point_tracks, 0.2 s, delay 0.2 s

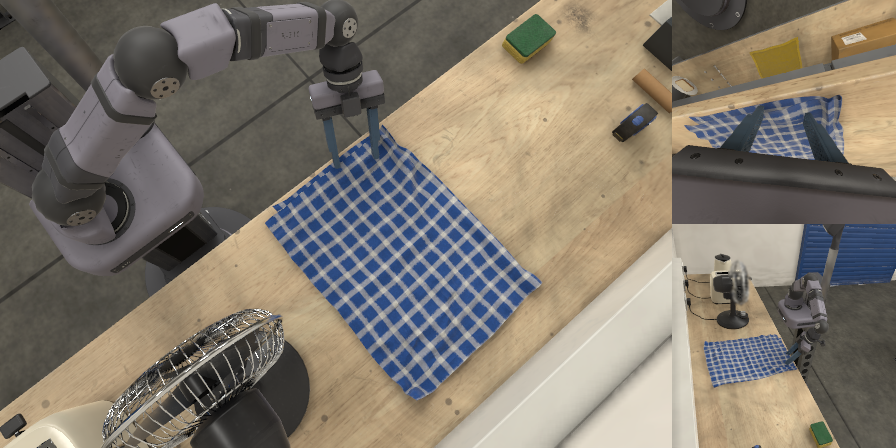R 40 -138 975, 14 69 71, 97 -24 4, 70. Camera 926, 0 -26 -97
0: (347.2, 103.7, 0.890)
1: (333.2, 160.1, 0.973)
2: (375.9, 149.7, 0.977)

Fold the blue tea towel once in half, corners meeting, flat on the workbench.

0: (347.8, 104.5, 0.892)
1: (333.5, 160.8, 0.976)
2: (377.4, 149.3, 0.980)
